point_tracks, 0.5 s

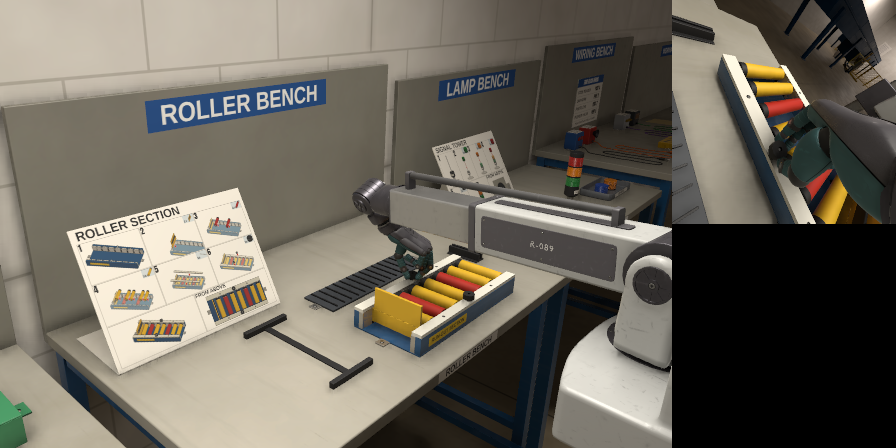R 193 123 1474, 0 93 36, 99 6 -14, 13, tips 5 31 120, 23 61 122, 6 57 121, -8 29 64, -17 31 56. Base. Camera 704, 1 -94 -35
0: (415.9, 227.5, 1.430)
1: (406.6, 272.3, 1.476)
2: (420.1, 273.2, 1.471)
3: (0.005, 0.031, 0.120)
4: (0.023, 0.061, 0.122)
5: (0.006, 0.057, 0.121)
6: (-0.008, 0.029, 0.064)
7: (-0.017, 0.031, 0.056)
base: (0.000, 0.000, 0.000)

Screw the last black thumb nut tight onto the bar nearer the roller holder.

0: (416.0, 226.8, 1.434)
1: (404.9, 271.4, 1.479)
2: (421.2, 272.6, 1.474)
3: (0.008, 0.027, 0.120)
4: (0.023, 0.066, 0.123)
5: (0.006, 0.062, 0.121)
6: (-0.007, 0.029, 0.064)
7: (-0.017, 0.031, 0.057)
